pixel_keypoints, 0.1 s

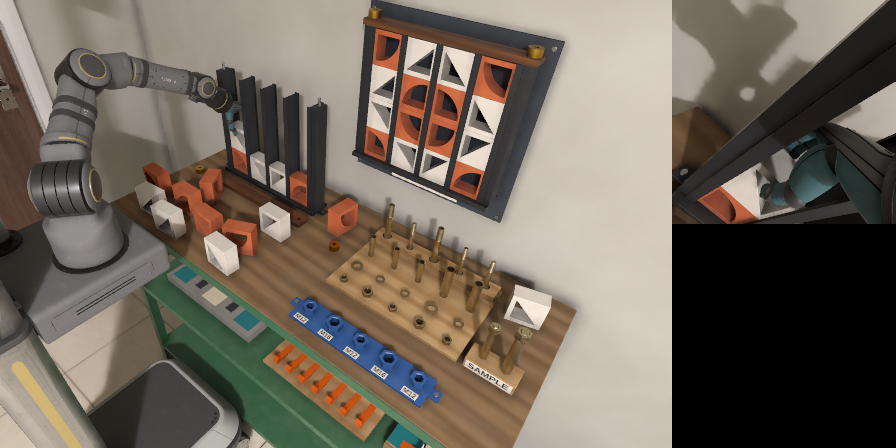R -296 -299 1379, 5 73 68, 67 -53 52, 36, tips 13 14 104, 18 63 105, 3 63 105. Base. Camera 1599, 4 -78 -63

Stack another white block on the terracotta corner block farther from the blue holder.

R396293486392355480414338493t500483500i500514500m501521499 B500500500
